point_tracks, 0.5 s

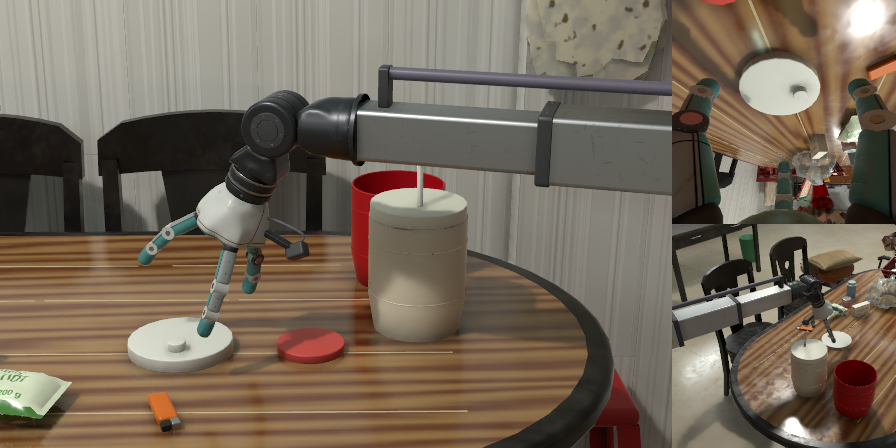R -170 81 1420, -42 81 41, -69 1 -72, 142, tips 0 -82 147, 71 41 147, -71 41 147. Camera 630, 0 -95 -32
0: (236.5, 210.0, 1.371)
1: (248.3, 283.6, 1.479)
2: (148.7, 290.7, 1.362)
3: (0.000, -0.082, 0.147)
4: (0.071, 0.041, 0.147)
5: (-0.071, 0.041, 0.147)

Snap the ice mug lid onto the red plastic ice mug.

0: (204.1, 213.2, 1.391)
1: (239.0, 288.7, 1.490)
2: (135.0, 308.4, 1.381)
